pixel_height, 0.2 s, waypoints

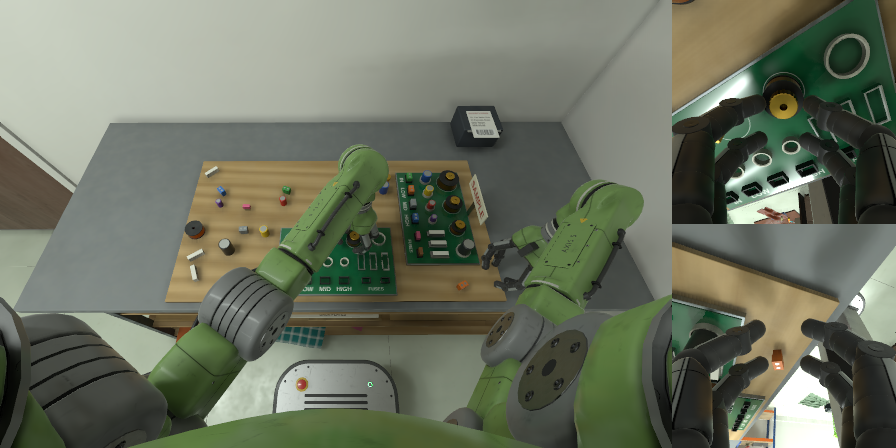R 377 671 254, -32 94 -12, 36 0 -93, 29, tips 18 -23 147, 18 22 146, -18 22 146, -18 -23 146. L 38 680 344, -4 100 -6, 85 0 -53, 30, tips 19 23 147, 18 -23 146, -18 -23 146, -18 22 146. Base. Head 0 60. Camera 733, 0 87 50, 100 0 0

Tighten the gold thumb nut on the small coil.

R497272062500500500501t500500500i500500500m500500500r500500500 L354239054500448500501t500500500i500500500m500500500r500500500 B500500500
